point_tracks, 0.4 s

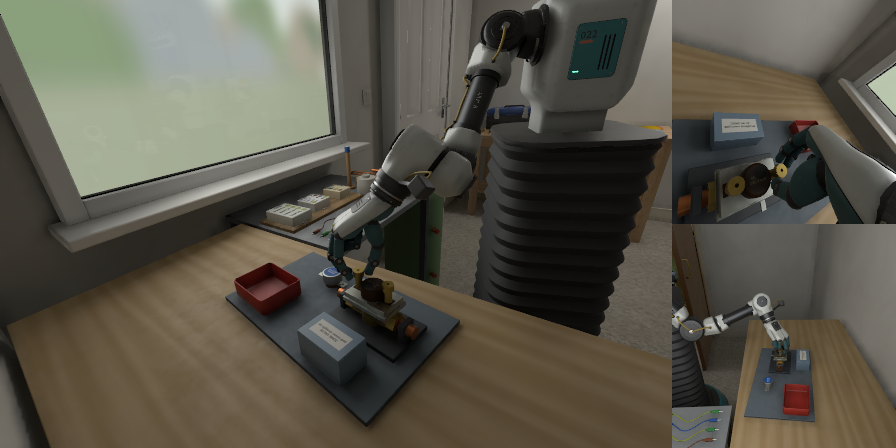R 40 82 551, 9 92 39, -100 9 1, 20, tips 15 29 124, 23 64 126, 7 65 125, -10 41 65, -21 39 60. Base. Camera 412, -8 -91 -40
0: (352.8, 205.7, 0.504)
1: (368.6, 267.7, 0.550)
2: (346.2, 269.8, 0.551)
3: (0.015, 0.029, 0.124)
4: (0.023, 0.064, 0.126)
5: (0.007, 0.065, 0.125)
6: (-0.010, 0.041, 0.065)
7: (-0.021, 0.039, 0.060)
base: (0.000, 0.000, 0.000)

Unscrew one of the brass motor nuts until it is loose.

0: (353.3, 206.6, 0.501)
1: (365.7, 273.3, 0.536)
2: (350.1, 265.8, 0.563)
3: (0.015, 0.031, 0.124)
4: (0.023, 0.061, 0.126)
5: (0.007, 0.063, 0.125)
6: (-0.010, 0.040, 0.066)
7: (-0.021, 0.039, 0.059)
